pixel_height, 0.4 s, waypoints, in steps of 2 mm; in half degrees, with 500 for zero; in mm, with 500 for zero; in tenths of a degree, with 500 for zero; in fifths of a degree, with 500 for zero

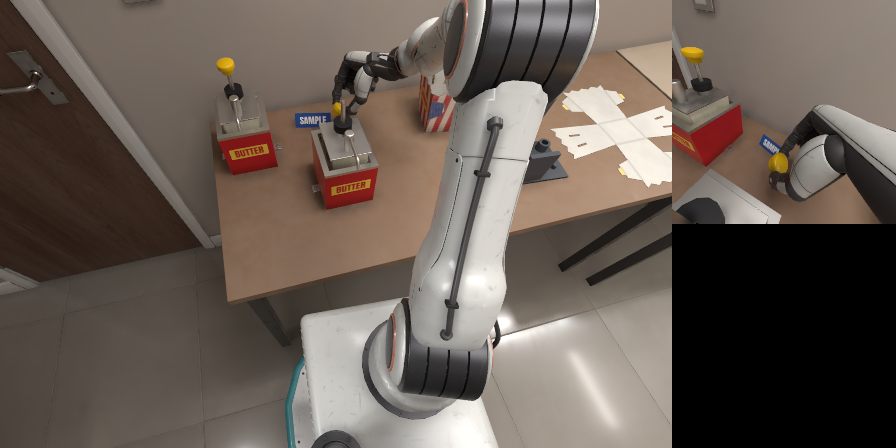R 14 608 713, -42 90 -12, -39 -6 92, 19, tips 21 37 177, 22 92 178, 9 64 90, -14 59 80, -31 59 73. Base. Head -10 60. Camera 1548, 0 87 50, 100 0 0

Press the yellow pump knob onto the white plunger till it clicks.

R340092506523471477485t501514497i502487497m500500500r500502499l501500500 B500500500
